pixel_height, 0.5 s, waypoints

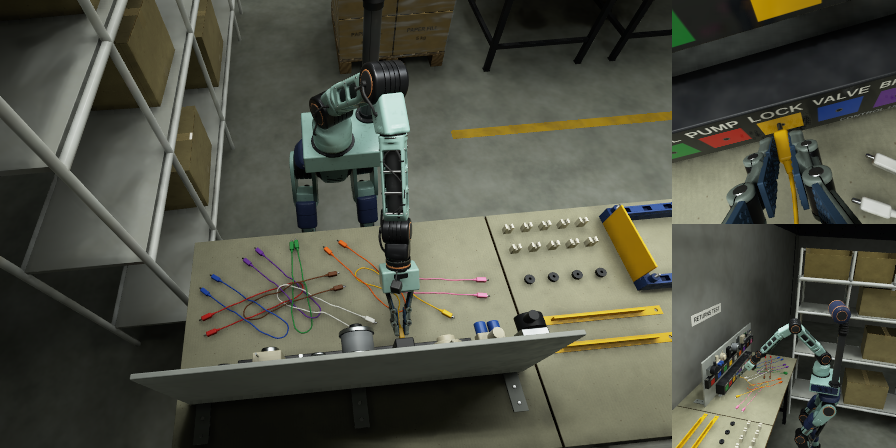R 144 1070 331, 7 77 -63, -100 1 -9, 13. Base. Camera 1164, -3 85 53, 100 3 0

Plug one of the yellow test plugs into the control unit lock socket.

R399332068500500500487 B500500500
